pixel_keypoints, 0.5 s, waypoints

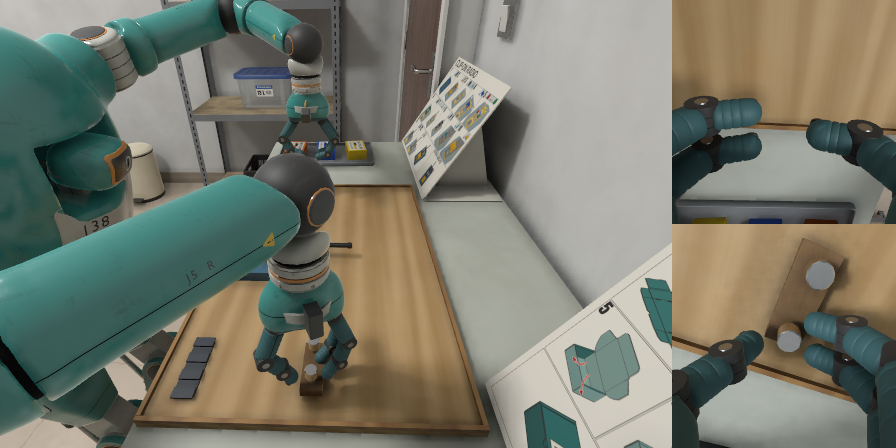R -34 173 438, 1 84 54, 92 -22 32, 25, tips 0 -22 146, 12 21 146, -12 21 147. L -58 -151 825, 1 84 54, -100 -1 4, 25, tips 0 21 129, 12 -20 131, -12 -20 130. Base. Camera 430, -2 -84 -54

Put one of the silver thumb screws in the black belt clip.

R465602500461717507481706493t500511500i500491500m500491500 L471320500463400500484400500t500500500i500500500m500500500
